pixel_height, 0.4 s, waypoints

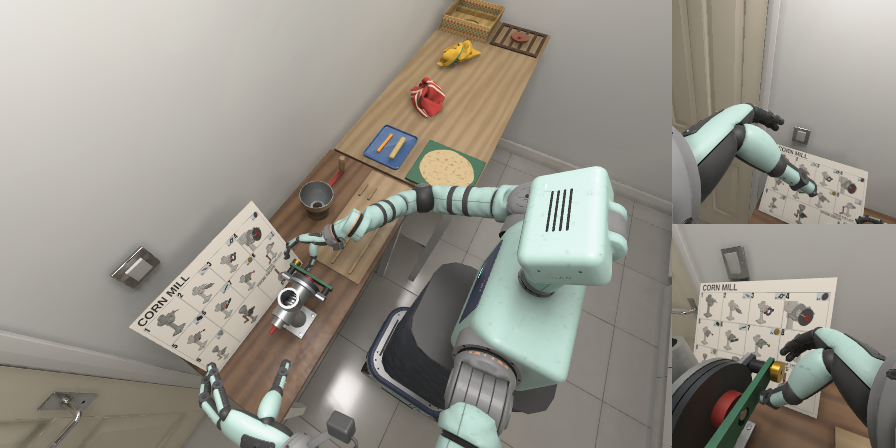R -113 810 354, -44 64 -62, -84 -7 53, 56, tips 12 5 104, 18 73 105, 4 74 106. L -121 467 43, -20 50 84, 97 22 10, 81, tips 13 10 103, 18 -89 104, 3 -89 105. Base. Camera 982, 0 86 51, 100 0 0

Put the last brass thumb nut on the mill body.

R327236152526463494501t499499500i500500500m500501500 L248368515
